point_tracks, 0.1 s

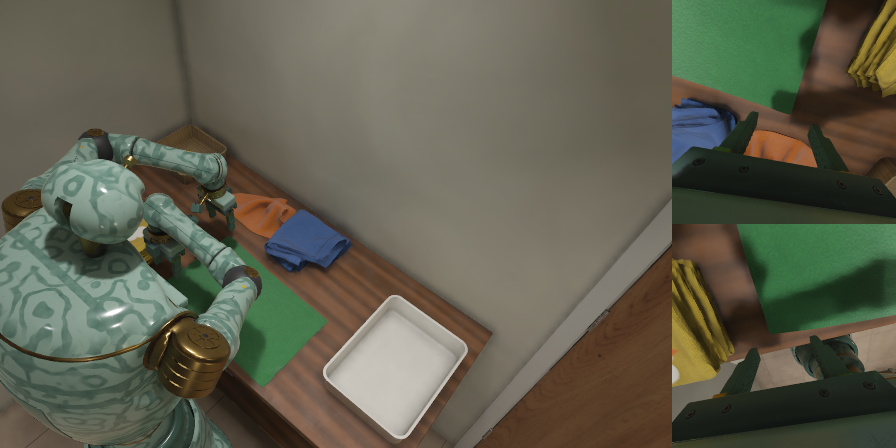R -464 118 1368, -13 73 67, 78 49 -39, 70. L -338 -12 1473, -2 65 76, -79 -48 39, 70. Base. Camera 1249, 10 -65 -75
0: (161.8, 234.5, 1.288)
1: (156.0, 257.5, 1.385)
2: (177.3, 274.5, 1.350)
10: (214.2, 190.5, 1.382)
11: (210.4, 211.8, 1.490)
12: (231.7, 226.1, 1.455)
base: (0.000, 0.000, 0.000)

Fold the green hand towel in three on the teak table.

0: (161.3, 236.7, 1.296)
1: (156.6, 259.8, 1.393)
2: (176.7, 275.6, 1.360)
10: (216.0, 192.9, 1.396)
11: (212.4, 214.3, 1.503)
12: (232.4, 227.7, 1.471)
